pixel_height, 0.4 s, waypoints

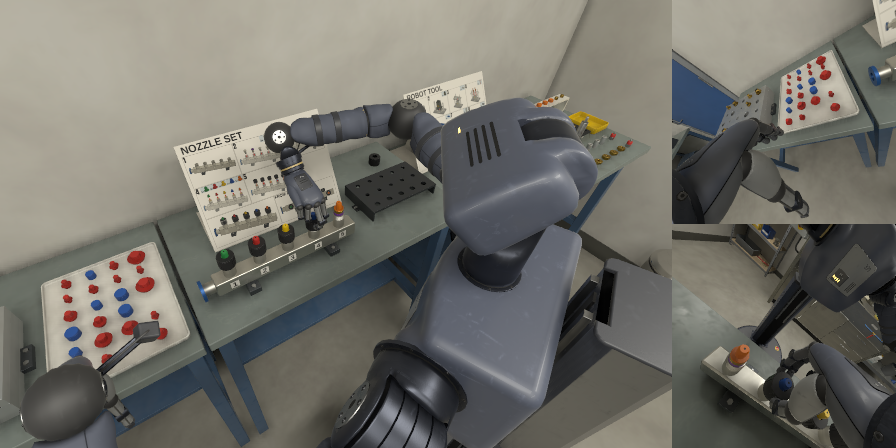R -54 638 671, 0 100 0, 61 0 -79, 34, tips 15 22 124, 24 71 125, 7 71 125, -10 40 64, -21 39 58. L -361 594 208, 0 100 0, 83 0 -56, 96, tips 15 12 123, 21 -106 124, 4 -106 125, -13 -107 122, -28 -104 102. Base. Camera 761, 1 70 71, 100 -1 0

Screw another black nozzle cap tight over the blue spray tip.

R312217124500584500485t502520495i499490498m500490498r500500497l501500497 L105397167 B500500499
